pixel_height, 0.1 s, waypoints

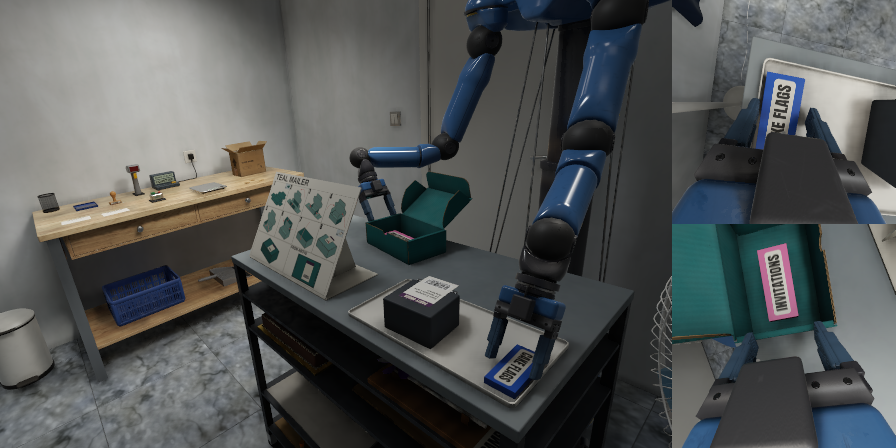R 123 416 1256, 26 84 -48, -88 0 -47, 82. L 270 470 547, -37 88 -31, -65 0 76, 67. Base. Camera 500, -3 33 94, 100 9 0

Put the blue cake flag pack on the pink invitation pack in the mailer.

R382217071501500500501 L506359027500500500501 B500500500
